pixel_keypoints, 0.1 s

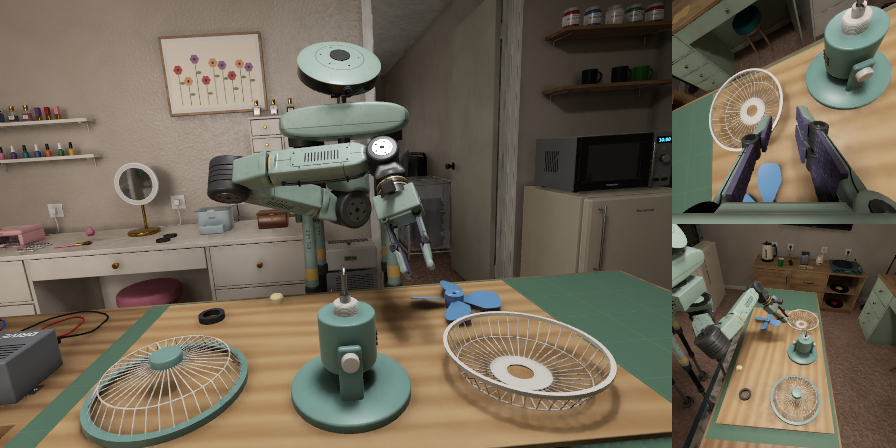R 143 69 640, 18 85 -50, -90 34 27, 30. Base. Camera 366, -6 -98 -21

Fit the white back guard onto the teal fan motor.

R568495491601570475574586483
